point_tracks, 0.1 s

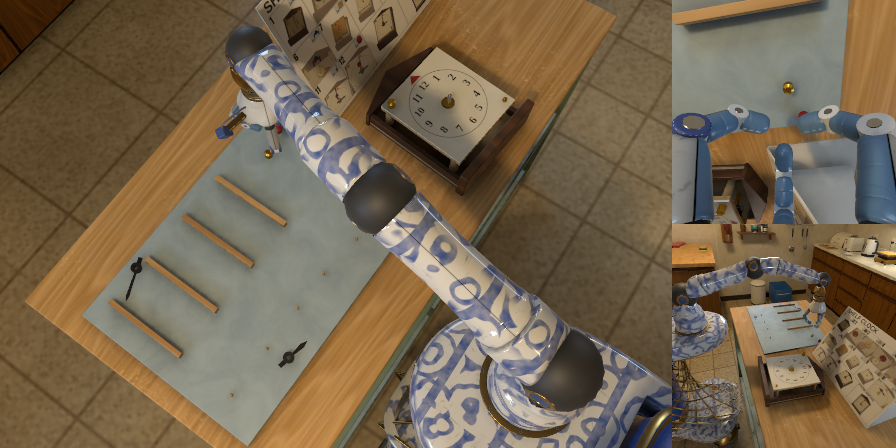R -122 -173 1259, 3 36 93, -28 -89 35, 30, tips 0 -23 133, 20 11 133, -20 11 133. Base. Camera 1213, -3 -36 -93
0: (260.7, 95.9, 1.147)
1: (272.7, 141.6, 1.250)
2: (266.2, 118.9, 1.268)
3: (0.000, -0.023, 0.133)
4: (0.020, 0.011, 0.133)
5: (-0.020, 0.011, 0.133)
base: (0.000, 0.000, 0.000)

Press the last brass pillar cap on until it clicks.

0: (256.6, 109.6, 1.183)
1: (268.0, 152.9, 1.286)
2: (261.7, 130.8, 1.304)
3: (0.000, -0.024, 0.132)
4: (0.019, 0.011, 0.133)
